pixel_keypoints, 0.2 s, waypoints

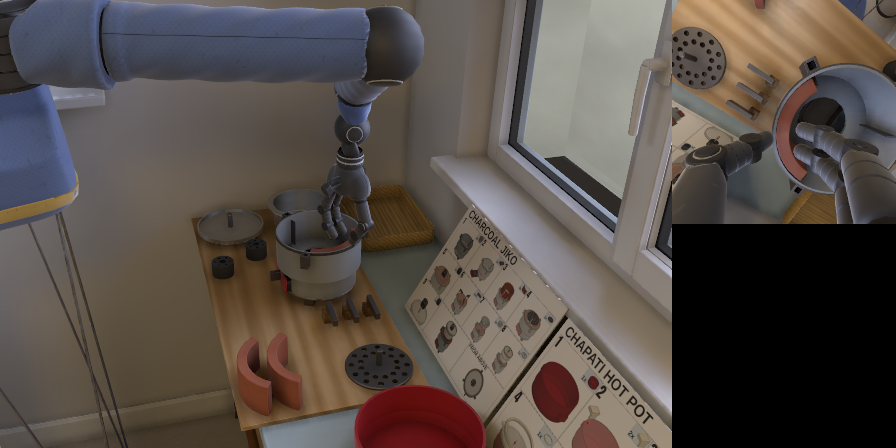R 22 21 1745, -5 86 51, -71 -38 59, 27, tips 0 -25 176, 15 25 178, -15 24 178. Camera 1847, 1 -87 -50

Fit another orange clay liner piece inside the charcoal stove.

R504440483513514484495502486t500498500i500501500m500501499
